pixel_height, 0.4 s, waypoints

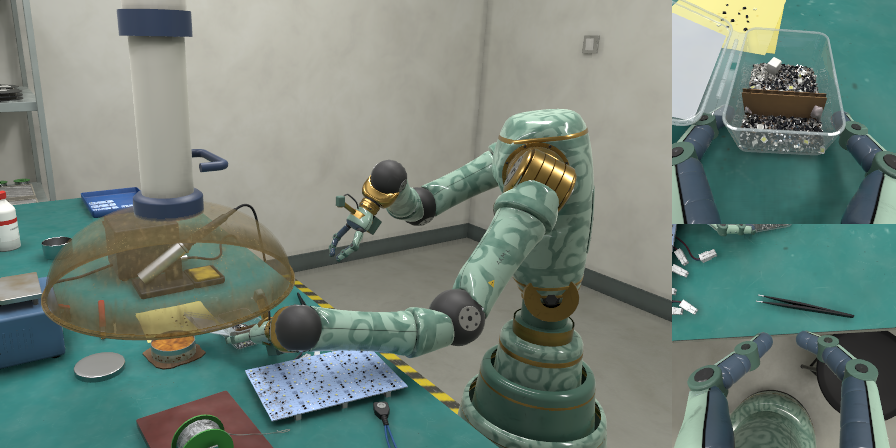R 7 374 999, -55 77 -33, -50 1 87, 13, tips 0 -12 96, 0 12 97. L -138 465 861, -53 44 72, 81 0 59, 56, tips 0 33 96, 0 -33 97. Camera 481, 0 30 95, 100 -1 0

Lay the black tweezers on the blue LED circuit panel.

R336253108t500501500i500500500 L264332036499500500510t500505500i500496500
